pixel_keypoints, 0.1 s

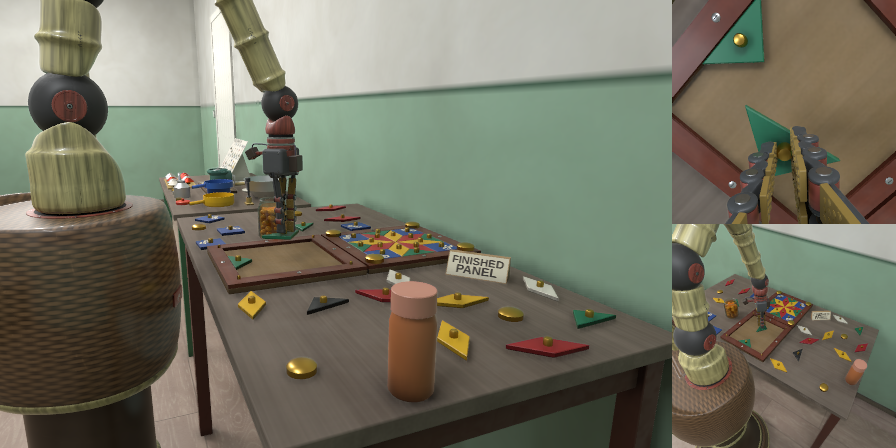R -124 1 1136, 1 98 22, 38 -20 90, 12. Base. Camera 371, 0 -97 -23

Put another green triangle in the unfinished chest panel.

R439421545439494551443491540
